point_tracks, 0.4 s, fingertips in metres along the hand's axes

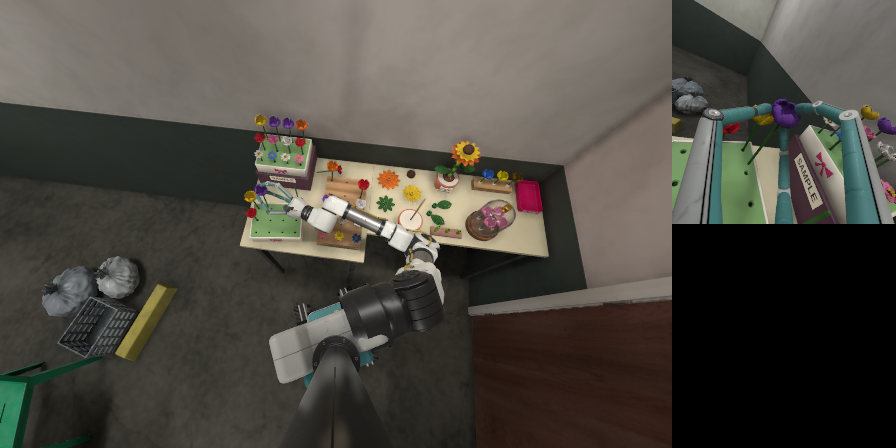R -293 -129 1071, -86 -41 29, 49 -81 31, 38, tips 0 -27 200, 22 13 200, -20 11 199. Base. Camera 1176, 0 -36 -93
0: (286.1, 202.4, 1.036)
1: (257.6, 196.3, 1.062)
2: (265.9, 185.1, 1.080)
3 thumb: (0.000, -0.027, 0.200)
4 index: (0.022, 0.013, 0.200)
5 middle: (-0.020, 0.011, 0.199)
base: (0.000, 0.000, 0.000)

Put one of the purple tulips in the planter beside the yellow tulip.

0: (286.7, 203.8, 1.041)
1: (260.0, 196.8, 1.075)
2: (266.0, 188.5, 1.087)
3 thumb: (0.000, -0.023, 0.199)
4 index: (0.015, 0.010, 0.198)
5 middle: (-0.012, 0.008, 0.197)
